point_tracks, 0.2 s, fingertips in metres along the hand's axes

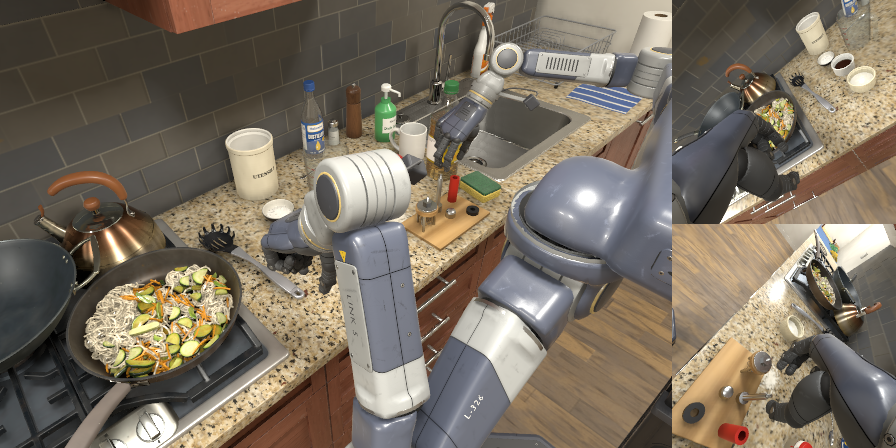R 272 -149 1077, -7 67 74, -75 45 -48, 43, tips 15 18 125, 24 75 126, 6 76 125, -10 41 66, -21 39 60. L -30 69 618, 5 76 64, 65 46 -60, 17, tips 15 -24 124, 15 -70 125, 6 -43 74, -10 -40 66, -21 -39 60. Base. Camera 759, -4 -77 -64
0: (465.8, 115.4, 0.989)
1: (459.9, 153.8, 1.092)
2: (442.8, 164.1, 1.062)
3 thumb: (0.015, 0.018, 0.125)
4 index: (0.024, 0.075, 0.126)
5 middle: (0.006, 0.076, 0.125)
6 ring: (-0.010, 0.041, 0.066)
7 little: (-0.021, 0.039, 0.060)
10: (304.0, 203.4, 0.541)
11: (321.2, 281.9, 0.607)
12: (303.7, 267.2, 0.630)
13 thumb: (0.015, -0.024, 0.124)
14 index: (0.015, -0.070, 0.125)
15 middle: (0.006, -0.043, 0.074)
16 ring: (-0.010, -0.040, 0.066)
17 little: (-0.021, -0.039, 0.060)
base: (0.000, 0.000, 0.000)

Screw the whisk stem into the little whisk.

0: (466.6, 115.1, 0.991)
1: (460.5, 153.6, 1.094)
2: (443.5, 163.8, 1.064)
3 thumb: (0.015, 0.017, 0.125)
10: (305.9, 201.7, 0.542)
11: (322.8, 280.5, 0.607)
12: (305.3, 265.8, 0.630)
13 thumb: (0.015, -0.024, 0.125)
base: (0.000, 0.001, 0.001)
